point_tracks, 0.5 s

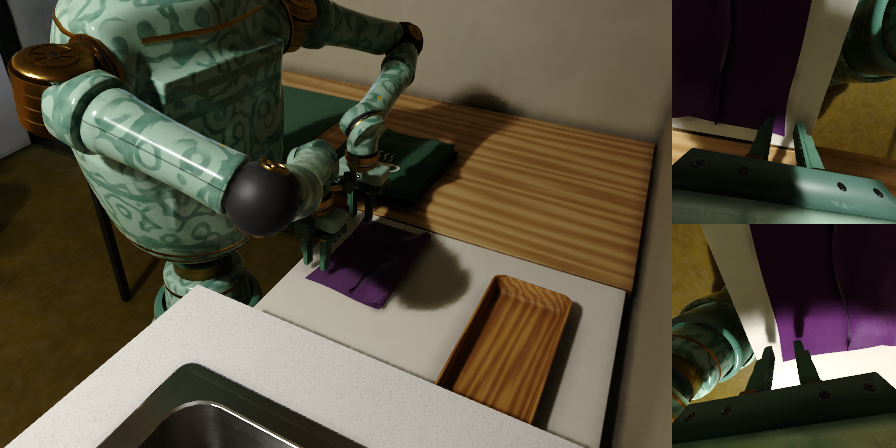R -38 71 1046, 0 83 55, 86 28 -43, 28. L 55 -24 1183, 1 83 56, -86 -28 43, 28. Base. Camera 1455, 0 -83 -56
0: (313.8, 207.1, 0.979)
1: (305.2, 255.7, 1.056)
2: (325.8, 263.2, 1.035)
10: (360.8, 163.9, 1.115)
11: (350.5, 209.2, 1.193)
12: (369.4, 215.2, 1.173)
base: (0.000, 0.000, 0.000)

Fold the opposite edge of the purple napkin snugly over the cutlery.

0: (316.1, 217.3, 0.987)
1: (307.6, 264.5, 1.065)
2: (328.1, 272.2, 1.044)
10: (362.6, 173.7, 1.125)
11: (352.3, 218.0, 1.203)
12: (371.1, 224.1, 1.183)
